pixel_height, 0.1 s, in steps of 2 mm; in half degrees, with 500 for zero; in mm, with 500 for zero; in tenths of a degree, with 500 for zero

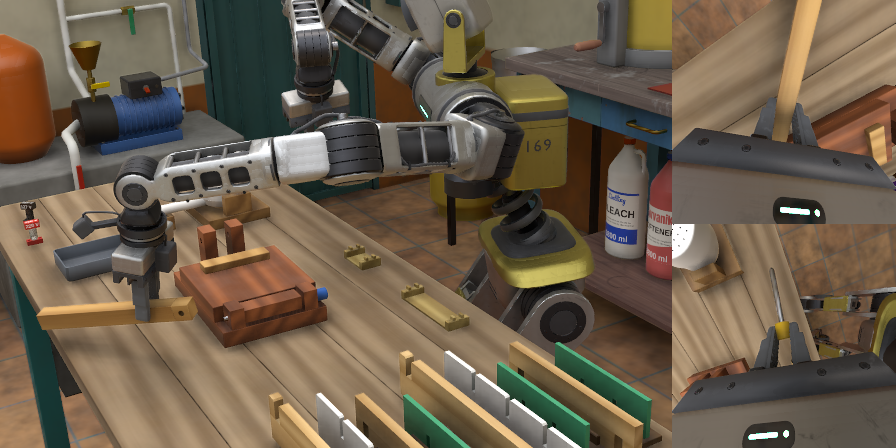R -66 560 1762, -2 95 31, 94 -9 32, 17. L -319 656 1341, -10 98 16, 27 -12 96, 23. Base. Camera 1572, -2 37 93, 100 6 0

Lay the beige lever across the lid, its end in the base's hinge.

R316152503495484500484 L152297462500483495477 B500500500
